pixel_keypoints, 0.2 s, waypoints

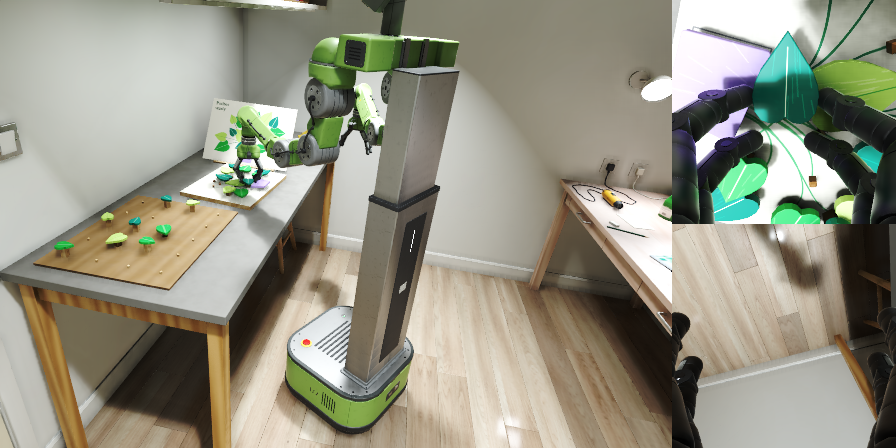R 89 -363 2000, -10 89 45, -90 -28 34, 126, tips 18 -74 147, 18 74 147, -18 74 147, -18 -74 147. L -365 -192 1750, -10 88 46, -98 -1 -20, 42, tips 18 30 146, 18 -28 147, -18 -24 146, -18 24 145. Base. Camera 714, 10 -89 -45

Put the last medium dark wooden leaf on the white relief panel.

R521348500532390500504380500 L412390500407431501418431499t500497499i500504499m500500500r500500500 B500500500
